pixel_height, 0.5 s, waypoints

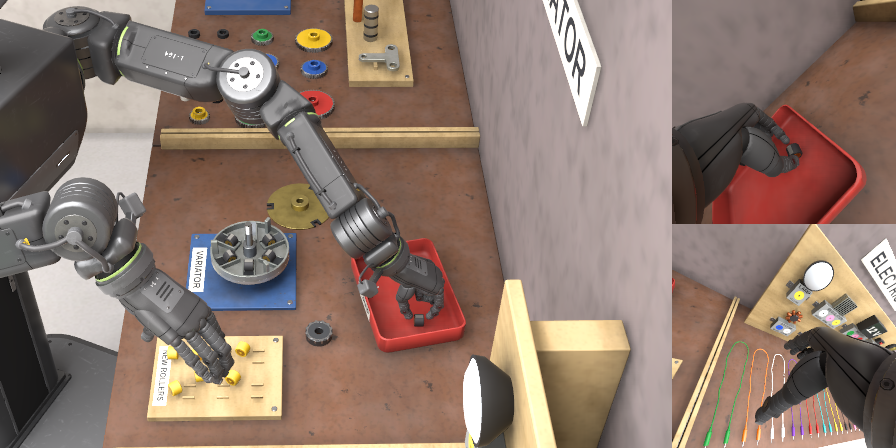R -156 893 712, 0 100 0, 92 0 -39, 81, tips 13 -10 103, 18 89 104, 3 90 105, -11 90 102, -24 88 86. L 147 1204 1033, 0 100 0, -100 0 -3, 11, tips 12 -23 104, 13 -55 106, 5 -38 53, -8 -35 47, -18 -35 42. Base. Camera 1235, 1 70 71, 100 -1 0

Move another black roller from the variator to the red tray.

R185347342500500500500 L388272108500500500501t500500500i499499500m500502508r500501506l501502506 B500500500
